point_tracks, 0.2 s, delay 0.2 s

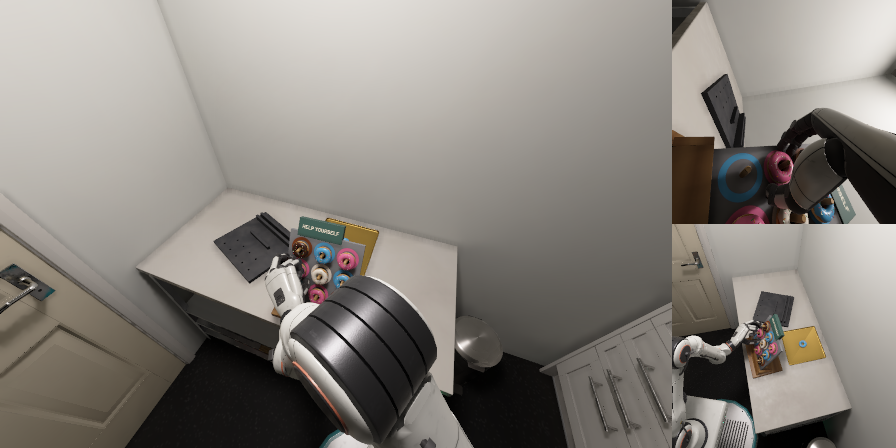R -130 159 811, 25 -21 94, -66 -75 1, 64, tips 21 23 176, 34 109 178, 9 108 178, -14 58 93, -30 56 84. Base. Head 42 45. Camera 848, 0 -71 -70
0: (278.5, 288.0, 0.698)
1: (304.1, 280.8, 0.811)
2: (287.2, 261.6, 0.812)
3: (0.021, 0.023, 0.176)
4: (0.034, 0.109, 0.178)
5: (0.009, 0.108, 0.178)
6: (-0.014, 0.058, 0.093)
7: (-0.030, 0.056, 0.084)
base: (0.000, 0.000, 0.000)
head: (0.738, 0.777)

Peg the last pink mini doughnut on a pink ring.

0: (273.3, 292.0, 0.651)
1: (300.8, 284.6, 0.764)
2: (283.5, 264.2, 0.766)
3: (0.021, 0.024, 0.176)
5: (0.009, 0.109, 0.178)
6: (-0.015, 0.057, 0.094)
